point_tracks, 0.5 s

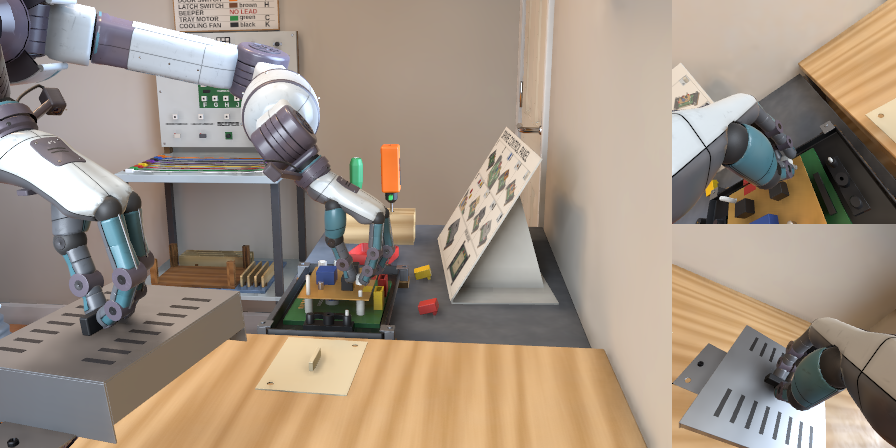R -218 73 712, 9 97 23, 87 4 -50, 4, tips 21 48 153, 34 71 153, 10 73 154. L 39 78 1247, 6 97 24, -99 2 17, 4, tips 21 -44 154, 34 -67 155, 9 -69 154. Base. Camera 448, -2 -97 -25
0: (82.2, 175.4, 0.684)
1: (94.2, 299.8, 0.718)
2: (112.3, 302.1, 0.706)
3: (0.021, 0.048, 0.153)
4: (0.034, 0.071, 0.153)
5: (0.010, 0.073, 0.154)
10: (354.9, 199.4, 1.218)
11: (351.5, 270.5, 1.249)
12: (366.0, 270.4, 1.245)
13: (0.021, -0.044, 0.154)
14: (0.034, -0.067, 0.155)
15: (0.009, -0.069, 0.154)
base: (0.000, 0.000, 0.000)

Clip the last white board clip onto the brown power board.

0: (82.4, 175.1, 0.684)
1: (95.8, 299.7, 0.717)
2: (111.0, 301.6, 0.707)
3: (0.027, 0.077, 0.141)
4: (0.030, 0.052, 0.145)
5: (0.008, 0.062, 0.149)
10: (355.0, 205.1, 1.221)
11: (352.4, 275.9, 1.252)
12: (364.4, 275.9, 1.248)
13: (0.023, -0.059, 0.149)
14: (0.032, -0.058, 0.152)
15: (0.009, -0.062, 0.151)
